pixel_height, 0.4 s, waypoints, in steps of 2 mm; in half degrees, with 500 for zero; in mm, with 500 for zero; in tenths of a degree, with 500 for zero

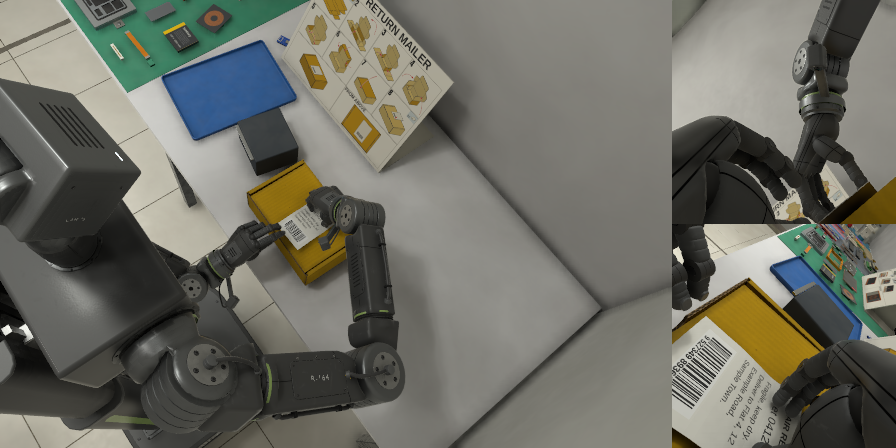R 79 1095 450, -1 100 1, -58 -2 82, 30, tips 14 19 104, 17 62 105, 3 62 105, -11 63 102, -23 64 92. L -14 1078 394, 77 31 56, -28 95 -15, 20, tips 12 -21 104, 20 -54 105, 5 -54 105, -9 -33 55, -18 -33 50. Base. Camera 1934, 10 93 36, 99 -11 0

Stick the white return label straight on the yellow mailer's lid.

R318215416500500501504t493496500i500500500m500500500r500500500l500500500 L262232430500500500497t501497501i500500500m500500500r500500500l500500500 B500500500
